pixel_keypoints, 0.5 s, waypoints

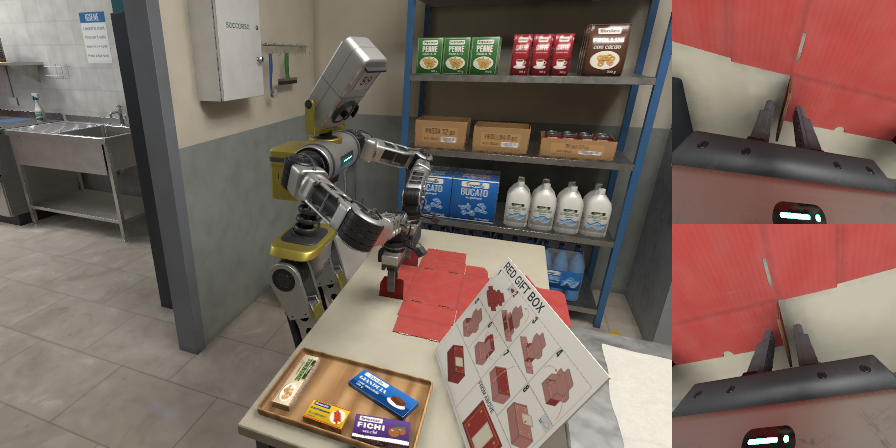R 172 186 1312, 0 93 37, -35 34 -87, 27. L 256 103 1521, 1 93 36, -35 34 -87, 27. Base. Camera 700, 0 -93 -36

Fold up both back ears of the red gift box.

R558518488558567489554577489 L573479489569531490573523490
